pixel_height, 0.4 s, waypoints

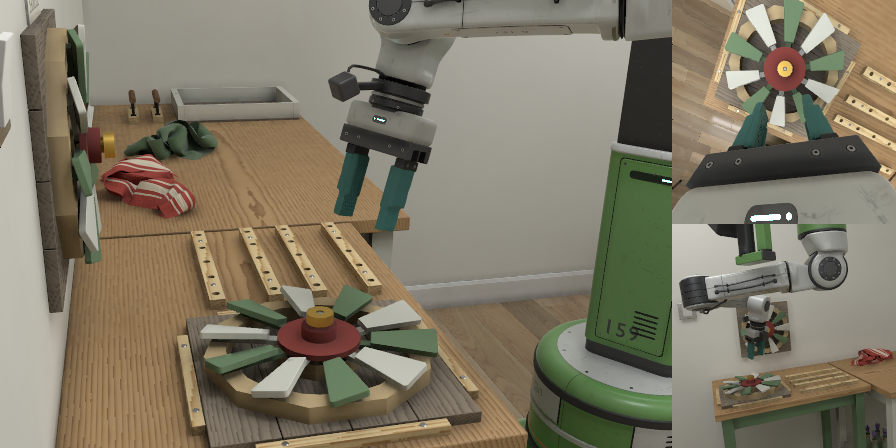R 42 296 876, -24 95 -19, -78 -7 63, 50. Base. Camera 483, 1 33 94, 100 -2 0

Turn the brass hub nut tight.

done
